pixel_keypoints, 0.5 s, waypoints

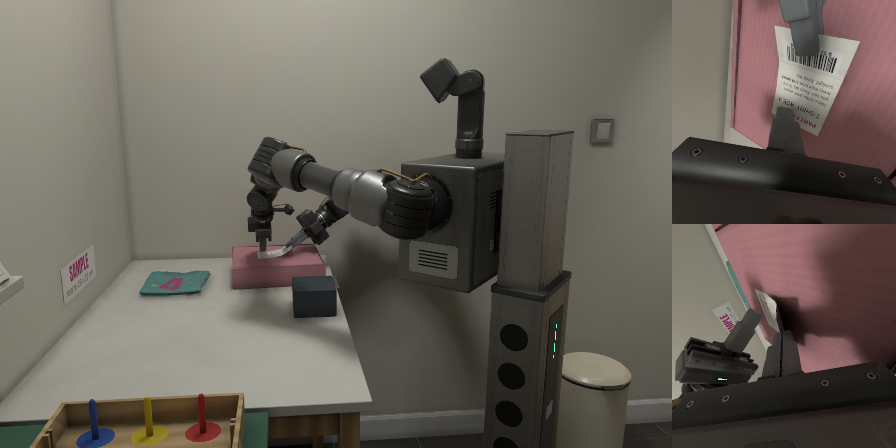R -147 69 1795, -74 61 -27, 55 79 27, 0. L -231 71 1782, -8 74 67, 15 67 -73, 0. Base. Camera 534, 0 -98 -21

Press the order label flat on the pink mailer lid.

R481496500451525499456536501 L426497500427544498426534502 B500500500
